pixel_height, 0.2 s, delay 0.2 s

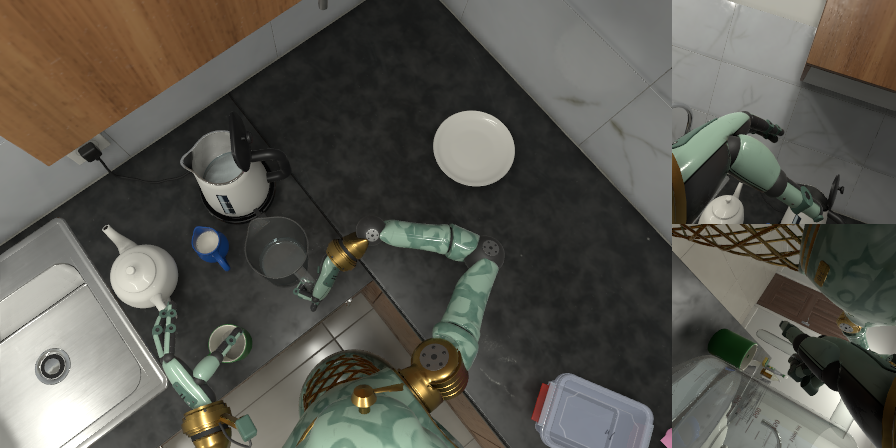R -92 1000 120, -90 44 4, -4 0 -100, 0, tips 55 81 66, 19 38 53, 4 39 47. L -187 735 37, 25 32 92, 90 26 -34, 81, tips 13 10 103, 18 -89 104, 3 -89 105. Camera 1191, 0 97 24, 100 0 0

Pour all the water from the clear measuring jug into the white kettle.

R246280241492523498500t499500501i501501496m500503497 L202321456500500500500
